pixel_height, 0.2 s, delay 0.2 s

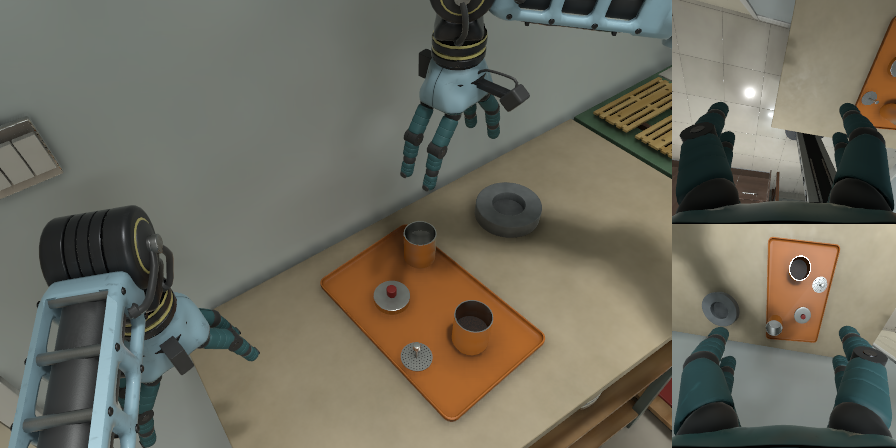R 105 456 538, 0 100 0, -73 0 -68, 112, tips 19 -66 131, 19 66 131, -19 66 131, -19 -66 131. L -210 515 256, 0 100 0, 73 0 68, 112, tips 19 66 131, 19 -66 131, -19 -66 131, -19 66 131. Camera 791, -8 74 67, 99 10 0

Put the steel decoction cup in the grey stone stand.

R453147334500500500500 L193378277500500500500
